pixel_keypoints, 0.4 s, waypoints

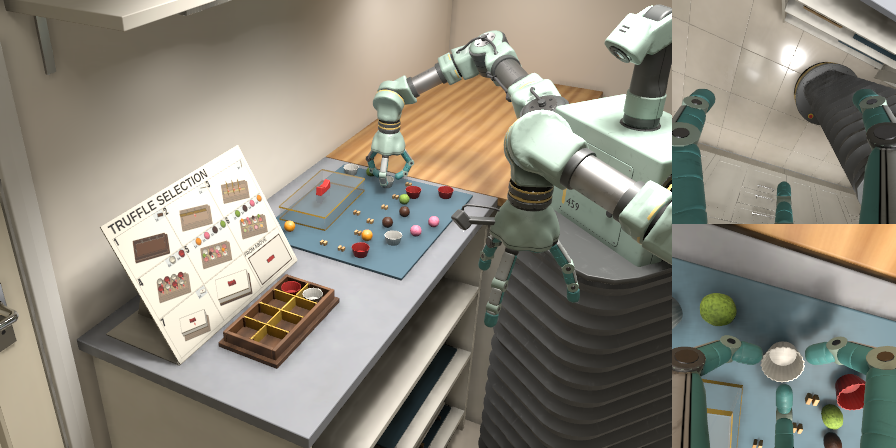R 141 -120 2030, 0 87 49, 72 35 -60, 47, tips 0 -31 133, 27 15 132, -27 16 133. L 266 98 1085, 0 87 50, -40 -46 79, 142, tips 0 82 147, 71 -41 147, -71 -41 147. Base. Camera 1786, 0 -87 -50

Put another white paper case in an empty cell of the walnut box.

R551374500542429498557438502t500508500i494497500m505497500 L688492500647556500712643500 B500500500
